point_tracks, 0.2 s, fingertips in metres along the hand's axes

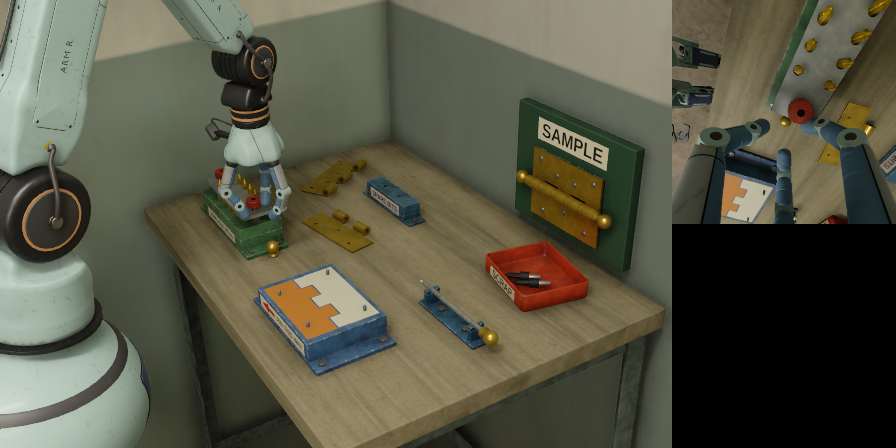R -123 -28 1374, 5 87 49, 92 -23 31, 40, tips 0 -27 147, 25 16 148, -23 14 147. Base. Camera 728, -6 -87 -49
0: (252.2, 138.5, 1.315)
1: (242.3, 210.1, 1.365)
2: (276.9, 201.9, 1.383)
3 thumb: (0.000, -0.027, 0.147)
4 index: (0.025, 0.016, 0.148)
5 middle: (-0.023, 0.014, 0.147)
base: (0.000, 0.000, 0.000)

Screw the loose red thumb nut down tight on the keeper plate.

0: (241.4, 142.4, 1.305)
1: (233.1, 214.3, 1.354)
2: (265.9, 206.4, 1.372)
4 index: (0.022, 0.013, 0.146)
5 middle: (-0.023, 0.013, 0.147)
